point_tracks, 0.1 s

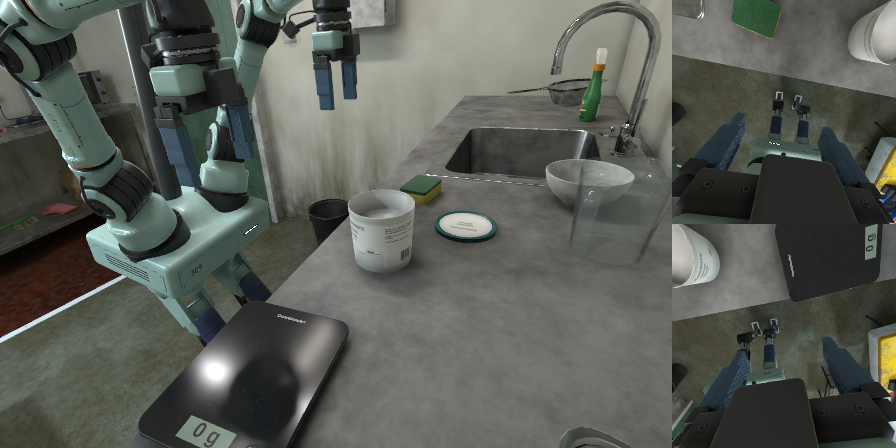R -156 -82 491, 9 87 48, -46 46 -76, 94. L 6 -256 752, 9 87 48, -46 46 -76, 94. Camera 1284, -9 -87 -48
0: (193.5, 63.8, 0.434)
1: (245.3, 148.2, 0.534)
2: (184.9, 177.0, 0.447)
10: (332.8, 31.0, 0.695)
11: (324.7, 103.2, 0.708)
12: (350.0, 91.9, 0.795)

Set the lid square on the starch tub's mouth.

0: (193.5, 63.8, 0.434)
1: (236.2, 152.6, 0.519)
2: (197.2, 171.2, 0.463)
10: (332.8, 31.0, 0.695)
11: (329.6, 101.0, 0.724)
12: (346.0, 93.7, 0.780)
